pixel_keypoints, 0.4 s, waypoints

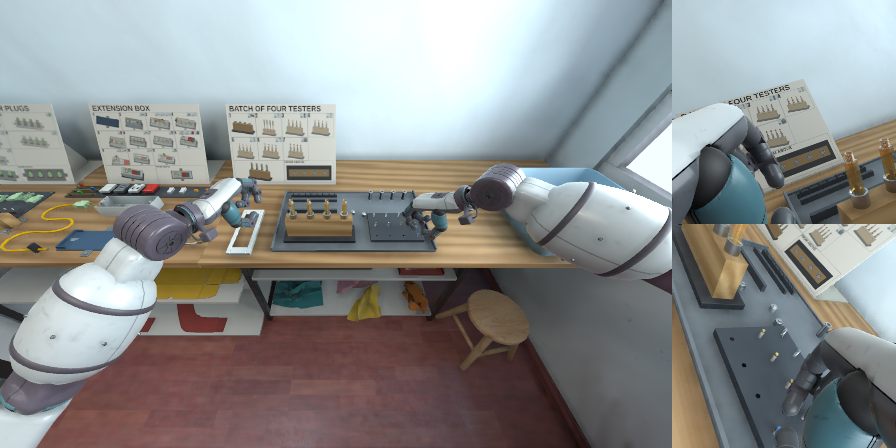R 258 22 696, 0 70 71, -64 -55 53, 4, tips 24 40 133, 27 76 136, 9 54 93. L -218 -43 624, 40 25 88, -7 97 -24, 10, tips 24 -36 133, 26 -80 135, 9 -54 92. Base. Head 0 45. Camera 545, 0 -71 -71

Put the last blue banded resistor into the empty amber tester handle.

R592469510583514513578510505t500500500i500500500m500500500 L385452500t500500500m499500500 B500500500
